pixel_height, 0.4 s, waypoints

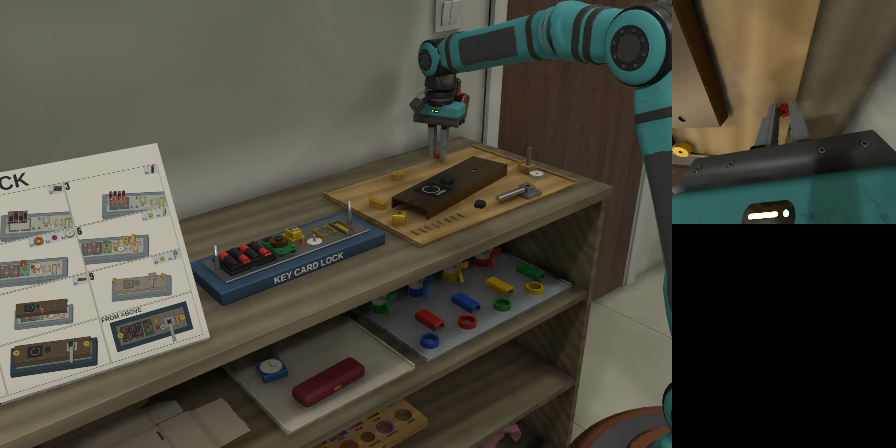R 222 562 1539, 0 100 -1, -86 0 52, 15. Base. Camera 592, -2 43 90, 100 4 0

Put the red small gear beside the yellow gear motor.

R426133093500484500492 B500500500
